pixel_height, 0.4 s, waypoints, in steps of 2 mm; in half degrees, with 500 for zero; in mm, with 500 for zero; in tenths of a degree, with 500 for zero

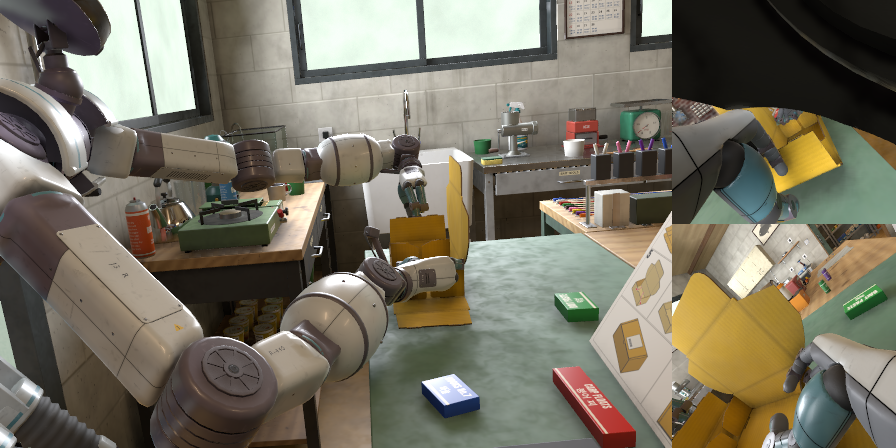R 158 397 1208, 5 26 96, 100 5 -6, 19, tips 29 29 133, 29 82 134, 9 54 92. L 175 368 1506, 4 92 -39, -8 39 92, 16, tips 21 -32 154, 23 -82 155, 8 -54 93. Base. Camera 1280, -2 23 97, 100 9 0

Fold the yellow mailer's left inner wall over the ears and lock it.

R430277431502501505502t496500500i497505501m500500500 L418227453488500499498t500498500i500499501m500500501 B500500500
